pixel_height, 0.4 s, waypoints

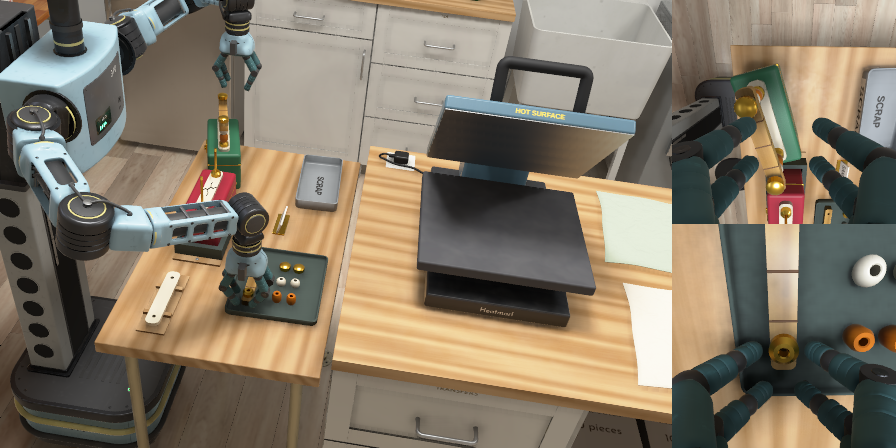R -102 1059 1085, 0 100 0, 99 0 -12, 33, tips 19 -25 131, 19 24 131, -19 17 129, -19 -18 130. L -182 836 1638, 0 100 0, 99 0 -13, 44, tips 19 30 131, 19 -30 131, -19 -30 131, -19 30 131. Base. Camera 1090, 5 61 79, 100 -9 0

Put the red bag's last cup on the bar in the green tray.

R245291040500500500501t500499500i500501500m500507501r500494501 L236080254500500500501t500500500i500500500m500500500r500501500 B500500500
